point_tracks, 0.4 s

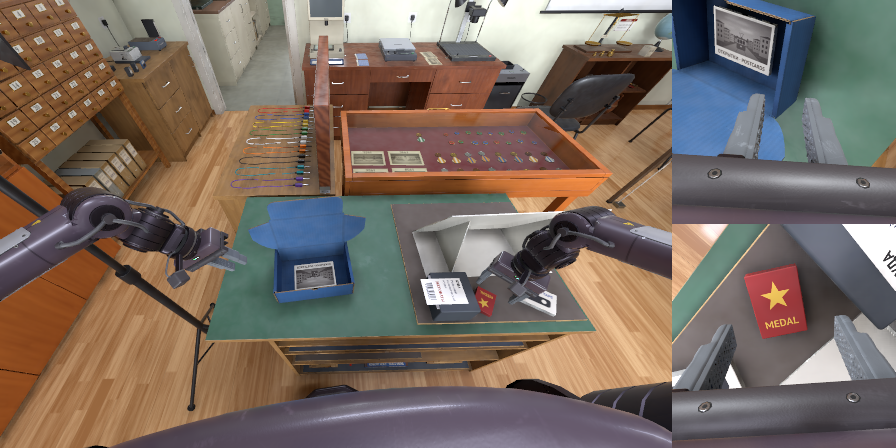R 443 180 674, -3 61 79, -77 -52 37, 77. L -250 97 611, 47 41 78, -85 46 26, 30. Base. Camera 740, 0 -63 -78
0: (523.5, 267.9, 0.580)
1: (513.9, 299.6, 0.656)
2: (478.2, 277.5, 0.693)
10: (190.5, 245.4, 0.517)
11: (227.8, 265.9, 0.617)
12: (242.5, 257.7, 0.604)
base: (0.000, 0.000, 0.000)

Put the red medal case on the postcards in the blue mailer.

0: (516.3, 273.6, 0.604)
1: (510.5, 302.7, 0.681)
2: (474.5, 284.4, 0.715)
10: (190.4, 245.3, 0.518)
11: (227.7, 265.8, 0.618)
12: (242.4, 257.6, 0.605)
